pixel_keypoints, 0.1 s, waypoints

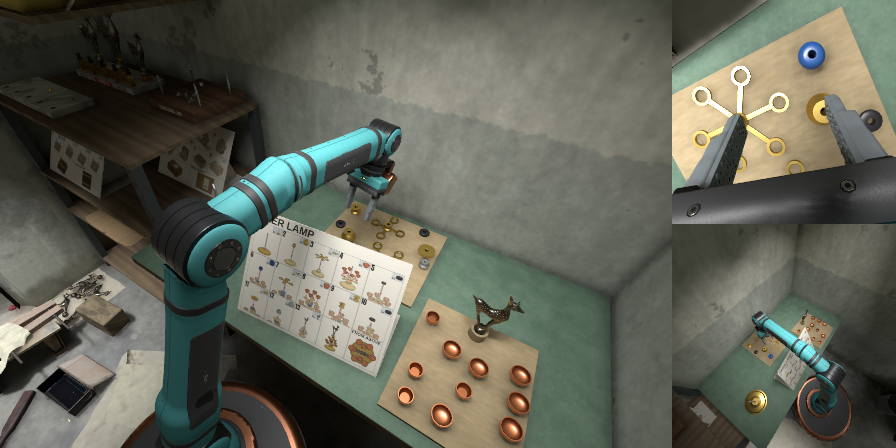R 65 -41 967, -27 85 44, -71 -49 51, 67. Camera 805, 2 -74 -67

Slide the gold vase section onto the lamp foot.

R525444597522503591504483590
